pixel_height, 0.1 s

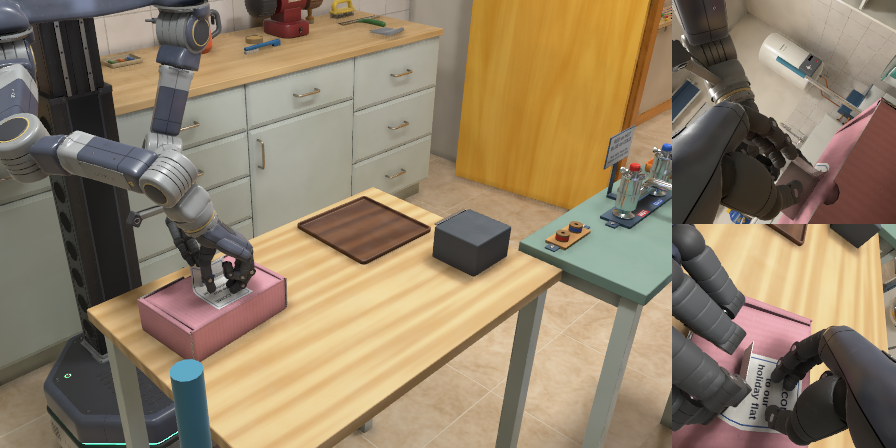R -193 656 972, -16 98 -9, 87 19 45, 22, tips 14 29 124, 24 65 126, 6 65 126, -9 41 66, -21 39 59. L -245 637 1022, 46 57 -67, 5 74 67, 19, tips 15 -29 124, 24 -64 125, 7 -63 125, -10 -41 65, -22 -39 59. Base. Camera 741, 0 48 88, 100 -1 0

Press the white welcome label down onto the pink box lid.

R221287077500500501505t501501499i500505500m500505502r500500500l500500500 L193255105500500500499t500499500i500500500m499500500r500500499l500500500 B500500500
